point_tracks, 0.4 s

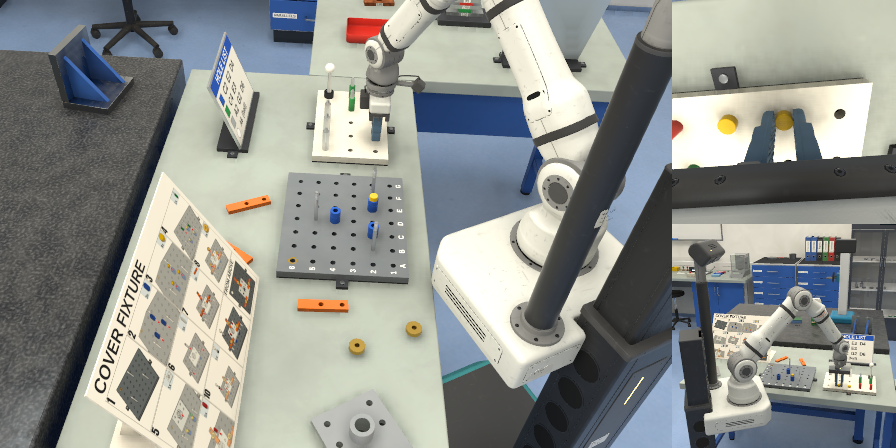R 97 -222 1561, -4 71 70, -2 70 -71, 17. Base. Camera 1816, 4 -71 -70
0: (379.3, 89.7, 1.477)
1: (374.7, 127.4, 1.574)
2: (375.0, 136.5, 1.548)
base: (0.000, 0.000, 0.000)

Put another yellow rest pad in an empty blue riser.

0: (379.7, 85.9, 1.469)
1: (375.1, 125.0, 1.564)
2: (375.3, 132.0, 1.544)
